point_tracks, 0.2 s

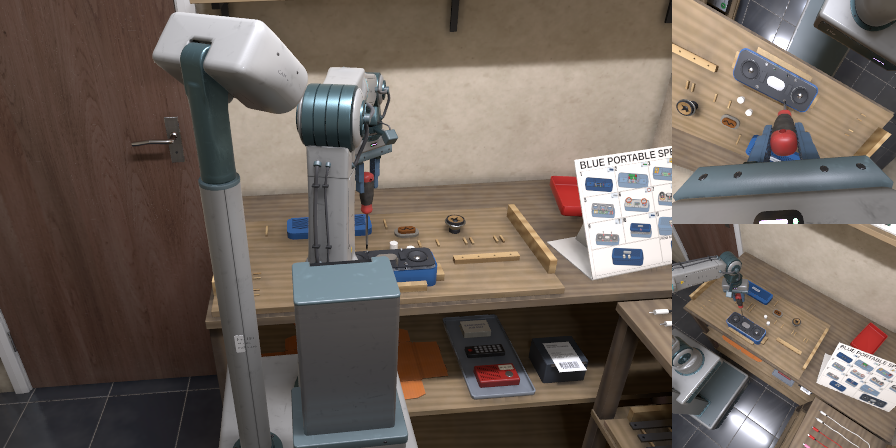R 72 -91 1288, 3 86 50, -80 32 -50, 31. Base. Camera 820, -2 -87 -49
0: (365.6, 134.7, 1.228)
1: (374.4, 180.5, 1.301)
2: (357.3, 186.8, 1.275)
base: (0.000, 0.000, 0.000)

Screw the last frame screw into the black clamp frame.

0: (366.6, 134.6, 1.225)
1: (367.7, 181.7, 1.294)
2: (364.6, 185.3, 1.278)
